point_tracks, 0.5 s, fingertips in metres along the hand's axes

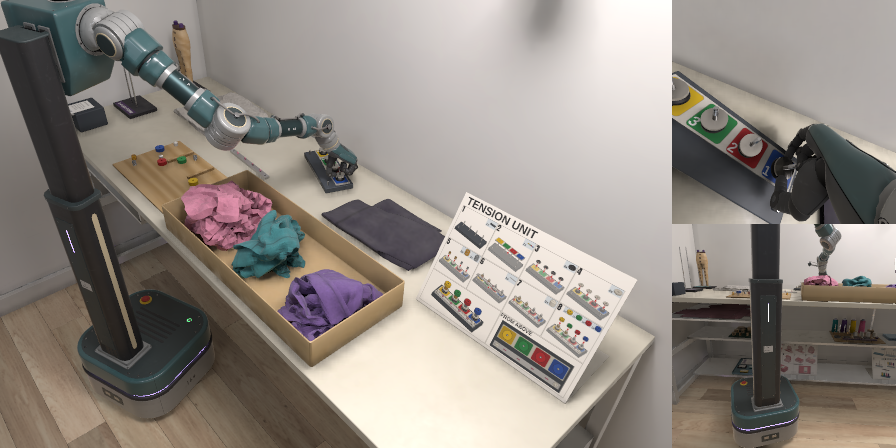R 13 -153 1854, -14 82 55, 93 -8 36, 14, tips 16 27 107, 18 66 106, 6 45 63, -10 43 56, -22 41 51. Base. Camera 1827, 0 -80 -60
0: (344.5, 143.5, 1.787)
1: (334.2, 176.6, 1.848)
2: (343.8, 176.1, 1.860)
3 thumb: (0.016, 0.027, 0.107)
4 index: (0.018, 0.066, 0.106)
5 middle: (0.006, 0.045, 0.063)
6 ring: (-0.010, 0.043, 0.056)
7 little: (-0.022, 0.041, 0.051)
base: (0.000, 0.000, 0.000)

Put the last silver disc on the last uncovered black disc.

0: (344.3, 143.7, 1.788)
1: (333.9, 176.9, 1.848)
2: (343.9, 176.3, 1.861)
3 thumb: (0.016, 0.026, 0.107)
4 index: (0.018, 0.067, 0.106)
7 little: (-0.021, 0.041, 0.051)
